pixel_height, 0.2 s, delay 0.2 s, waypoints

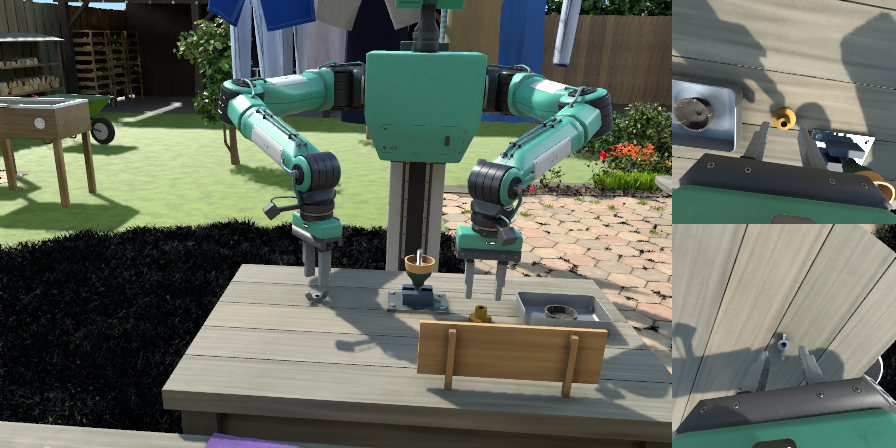R -33 450 1036, 0 100 -1, -56 1 83, 42. L 279 449 963, 0 100 1, -99 0 12, 42. Camera 508, 0 31 95, 100 -1 0

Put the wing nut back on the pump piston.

R316276053500499501500 L482294053500500500500
